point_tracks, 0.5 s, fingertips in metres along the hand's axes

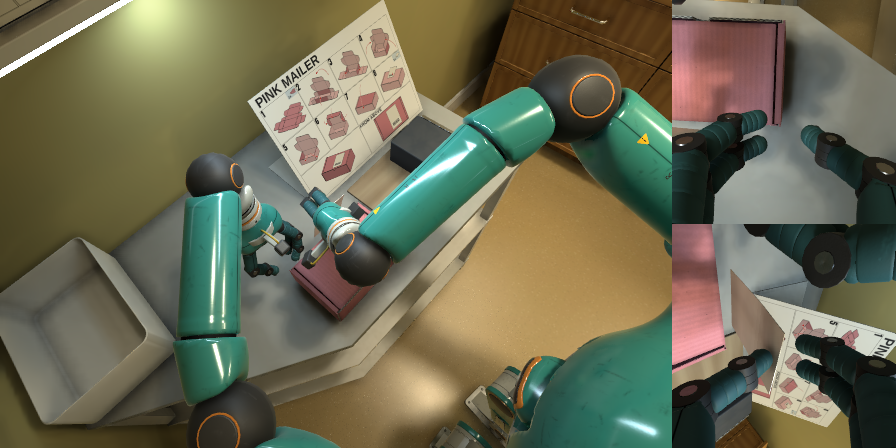R -20 -30 688, -23 -32 92, -72 -58 -38, 18, tips 0 -18 145, 12 17 147, -12 17 147. L -100 67 679, 26 54 80, -68 69 -24, 26, tips 0 22 145, 12 -21 147, -12 -21 147. Base. Camera 792, -10 -46 -88
0: (339.9, 228.1, 0.578)
1: (331.6, 212.8, 0.695)
2: (316.8, 200.6, 0.681)
3 thumb: (0.000, -0.018, 0.145)
4 index: (0.012, 0.017, 0.147)
5 middle: (-0.012, 0.017, 0.147)
10: (251.9, 224.5, 0.583)
11: (271.7, 268.2, 0.673)
12: (289.7, 250.2, 0.685)
13 thumb: (0.000, 0.022, 0.145)
14 index: (0.012, -0.021, 0.147)
15 middle: (-0.012, -0.021, 0.147)
base: (0.000, 0.000, 0.000)

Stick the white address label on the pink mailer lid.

0: (339.5, 226.3, 0.580)
1: (330.6, 211.4, 0.698)
2: (315.8, 199.5, 0.683)
3 thumb: (0.000, -0.018, 0.146)
10: (252.0, 224.3, 0.583)
11: (271.8, 268.0, 0.673)
12: (289.8, 250.0, 0.685)
13 thumb: (0.000, 0.023, 0.145)
14 index: (0.012, -0.021, 0.146)
15 middle: (-0.012, -0.021, 0.146)
